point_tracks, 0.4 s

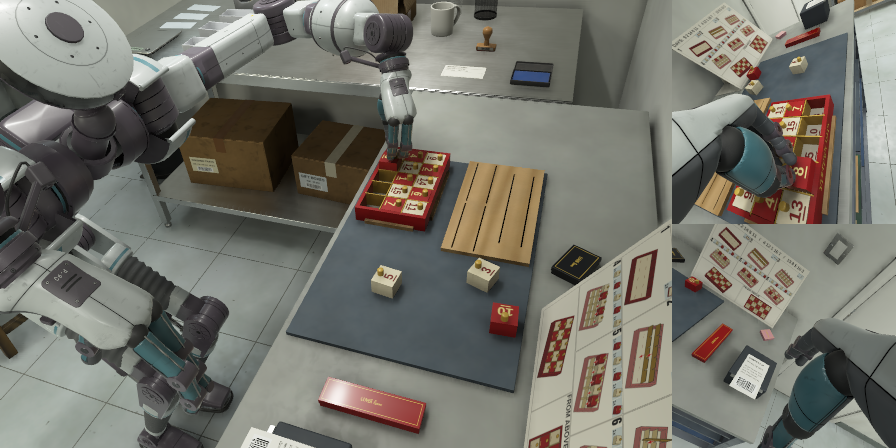R -212 158 590, 8 75 65, 93 18 -33, 119, tips 21 -14 152, 30 130 154, 6 130 155. L 133 -169 1226, 6 77 64, -24 -61 75, 0, tips 22 -47 153, 34 -68 154, 9 -67 155. Base. Camera 765, -9 -76 -65
0: (100.4, 294.4, 0.512)
1: (91.0, 351.7, 0.613)
2: (194.7, 385.5, 0.568)
3: (0.021, -0.014, 0.152)
4: (0.030, 0.130, 0.154)
5: (0.006, 0.130, 0.155)
10: (394.4, 100.1, 1.149)
11: (392.4, 146.2, 1.233)
12: (395.2, 150.7, 1.218)
13: (0.022, -0.047, 0.153)
14: (0.034, -0.068, 0.154)
15: (0.009, -0.067, 0.155)
base: (0.000, 0.000, 0.000)

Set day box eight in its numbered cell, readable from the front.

0: (100.3, 294.3, 0.512)
1: (90.9, 351.7, 0.613)
2: (194.5, 385.5, 0.568)
10: (394.6, 104.4, 1.155)
11: (392.6, 150.0, 1.240)
12: (395.4, 154.5, 1.225)
13: (0.022, -0.052, 0.152)
14: (0.033, -0.066, 0.154)
15: (0.009, -0.063, 0.153)
